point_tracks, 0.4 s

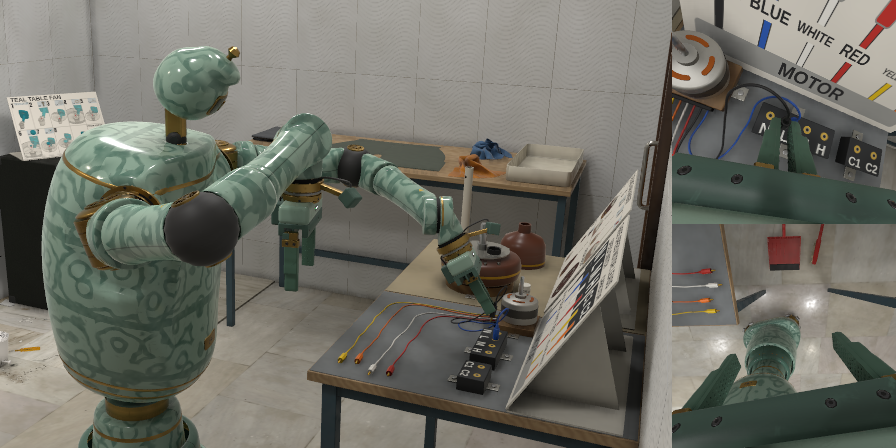R -58 74 1284, -3 96 29, -18 28 -94, 110. L 305 164 1590, 50 87 3, -23 16 -96, 10. Base. Camera 1519, 3 -96 -29
0: (300.4, 197.3, 1.249)
1: (307.6, 256.3, 1.345)
2: (289.8, 283.4, 1.222)
10: (458.1, 253.2, 1.586)
11: (487.2, 307.3, 1.576)
12: (487.9, 303.4, 1.604)
base: (0.000, 0.000, 0.000)

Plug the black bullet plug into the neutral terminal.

0: (300.3, 197.1, 1.249)
1: (307.5, 256.2, 1.345)
2: (289.7, 283.2, 1.222)
10: (457.4, 265.9, 1.606)
11: (492.3, 315.5, 1.596)
12: (494.3, 311.8, 1.613)
